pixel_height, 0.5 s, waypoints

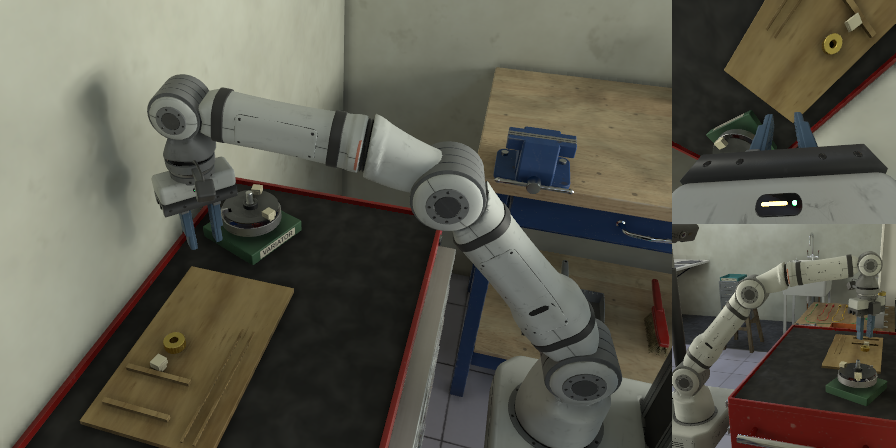R -203 591 715, 0 100 1, -88 1 -48, 29. Base. Camera 708, 0 62 78, 100 0 0

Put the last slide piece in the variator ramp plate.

R154341060500436500500 B500500500
